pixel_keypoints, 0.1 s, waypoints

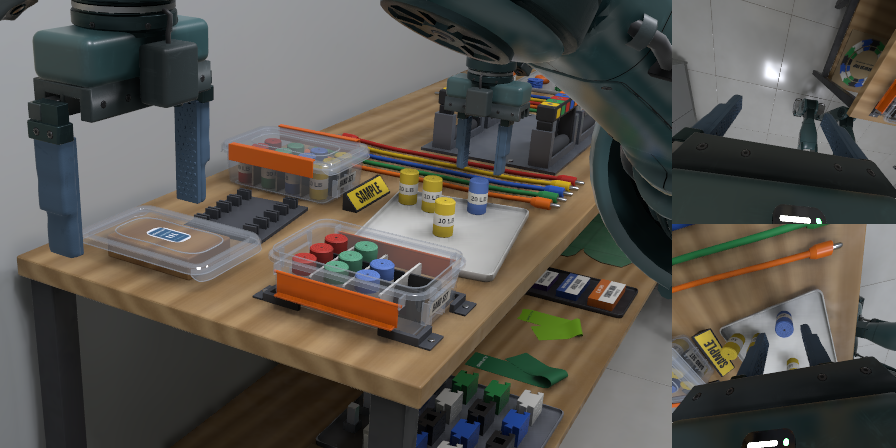R 210 -89 1305, -4 94 35, 87 21 -45, 46. L -135 -11 599, -4 93 36, 50 -30 81, 110. Base. Camera 1213, 4 -93 -36

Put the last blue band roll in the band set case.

R650310507623424505661436507 L290203500 B500500500
